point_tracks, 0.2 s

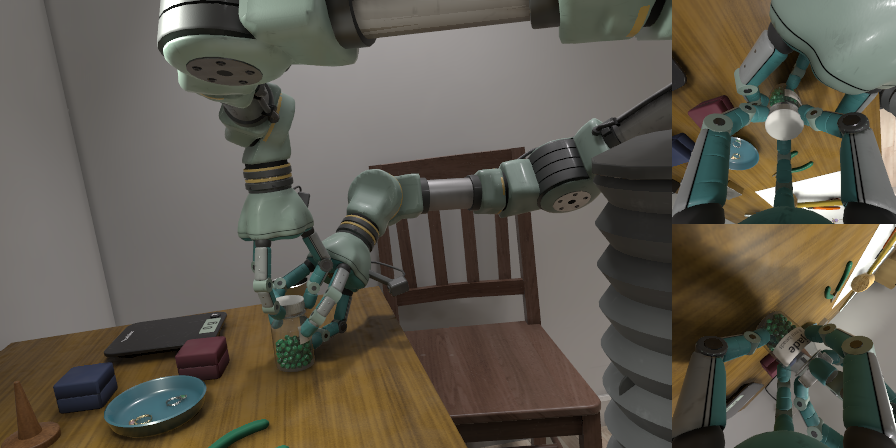R -46 141 743, -47 76 -45, -51 -65 -57, 48, tips 0 -27 144, 30 18 146, -30 17 146. L -63 101 724, 13 97 19, 98 -15 14, 36, tips 0 26 146, 22 -14 145, -22 -13 145. Camera 1067, -13 -97 -19
0: (342.3, 257.8, 0.796)
1: (314.0, 342.3, 0.762)
2: (286.1, 314.7, 0.724)
3: (0.000, -0.027, 0.144)
4: (0.030, 0.018, 0.146)
5: (-0.030, 0.017, 0.146)
10: (272.6, 210.7, 0.700)
11: (307.4, 297.4, 0.728)
12: (264.8, 304.9, 0.720)
13: (0.000, 0.026, 0.146)
14: (0.022, -0.014, 0.145)
15: (-0.022, -0.013, 0.145)

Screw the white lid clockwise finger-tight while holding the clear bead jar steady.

0: (342.1, 258.6, 0.797)
1: (310.6, 340.1, 0.757)
2: (288.9, 318.1, 0.727)
3: (0.000, -0.018, 0.141)
4: (0.000, 0.006, 0.132)
5: (0.001, 0.010, 0.133)
10: (273.2, 216.6, 0.701)
11: (303.4, 304.8, 0.723)
12: (272.0, 308.5, 0.726)
13: (0.000, -0.003, 0.131)
14: (-0.008, 0.008, 0.125)
15: (0.010, 0.005, 0.124)
